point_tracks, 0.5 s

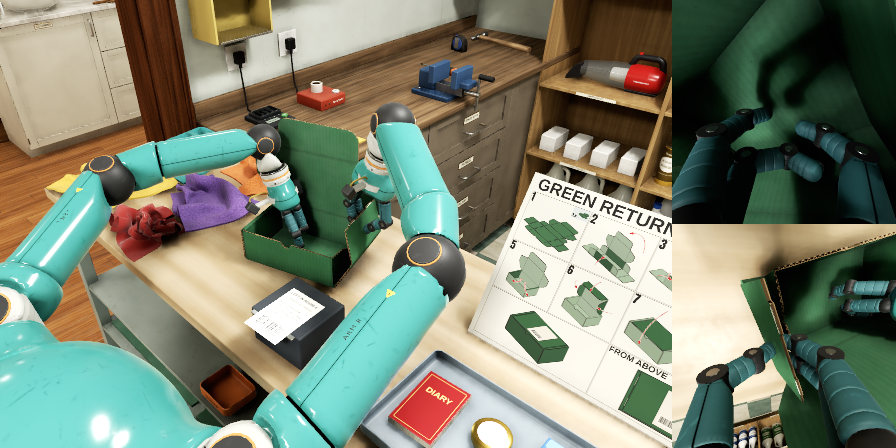R 50 -3 1050, -19 69 70, -72 -58 38, 0, tips 0 -17 142, 12 -4 143, -12 2 144. L -78 35 1180, 29 85 44, -38 -32 87, 3, tips 0 21 139, 12 -21 146, -12 22 97. Base. Camera 1555, -2 -83 -55
0: (375.4, 175.5, 0.966)
1: (364.3, 224.6, 1.046)
2: (356.7, 218.6, 1.053)
3: (0.000, -0.017, 0.142)
4: (0.012, -0.004, 0.143)
5: (-0.012, 0.002, 0.144)
10: (281.0, 191.1, 1.128)
11: (297.6, 237.2, 1.191)
12: (301.0, 240.9, 1.170)
13: (0.000, 0.021, 0.139)
14: (0.012, -0.021, 0.146)
15: (-0.012, 0.022, 0.097)
base: (0.000, 0.000, 0.000)

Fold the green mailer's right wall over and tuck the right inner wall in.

0: (369.2, 173.0, 0.973)
1: (360.4, 223.6, 1.050)
2: (352.9, 218.0, 1.058)
3: (0.000, 0.003, 0.134)
4: (0.012, -0.018, 0.135)
5: (-0.012, -0.019, 0.133)
10: (282.1, 196.3, 1.135)
11: (297.9, 241.5, 1.199)
12: (301.7, 245.8, 1.177)
13: (0.000, 0.022, 0.139)
14: (0.012, -0.024, 0.149)
15: (-0.012, 0.022, 0.098)
